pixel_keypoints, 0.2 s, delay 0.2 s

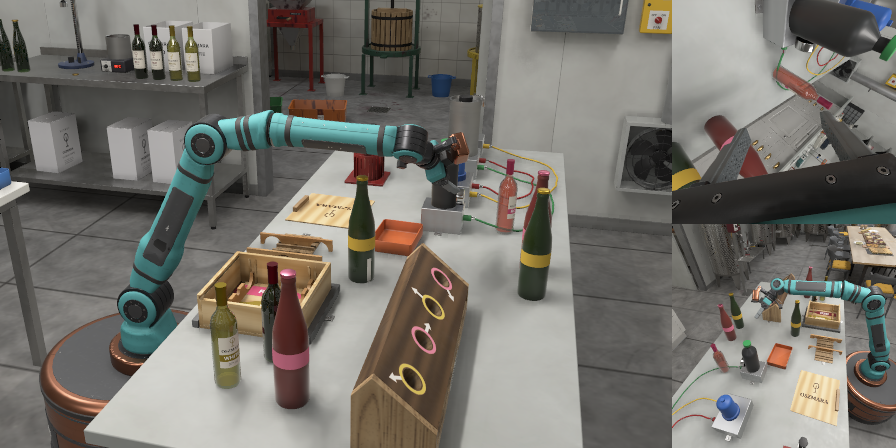R 326 -136 1992, 60 32 73, -11 -87 47, 84. Base. Camera 938, 0 -92 -40

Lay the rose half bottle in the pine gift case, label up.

R619404550654427544632396548 B500500500
